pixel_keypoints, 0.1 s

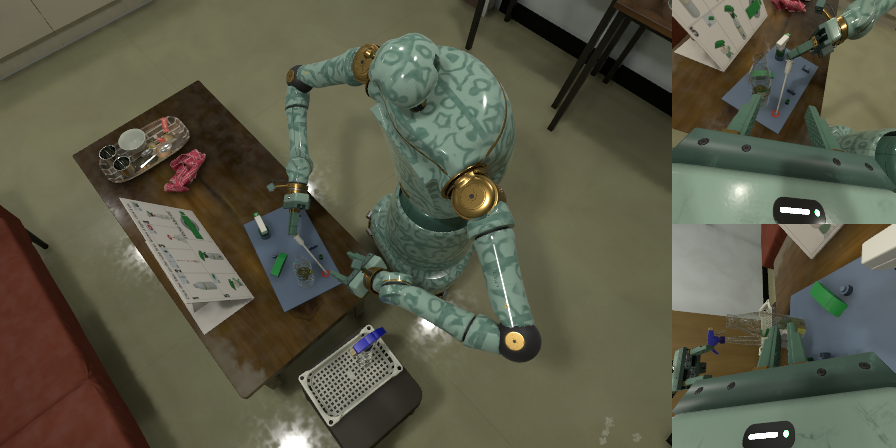R -140 24 1381, -11 99 -6, -43 1 90, 11. L 21 115 1212, -60 -21 77, 65 -69 32, 62. Base. Camera 1866, -4 -45 -89

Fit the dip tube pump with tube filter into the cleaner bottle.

R462455489458511496456510489 B500500500
